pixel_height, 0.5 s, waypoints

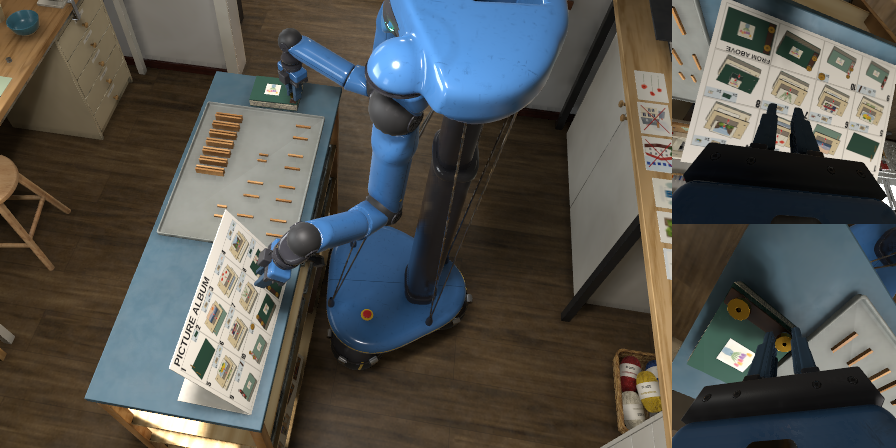R -133 1453 1456, 0 100 0, 68 0 -73, 23. L -174 1300 679, -50 87 3, -7 0 -100, 22. Base. Camera 1510, 0 84 54, 100 -1 0

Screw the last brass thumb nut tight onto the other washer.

R293093056500634500477 L261277210 B500500500
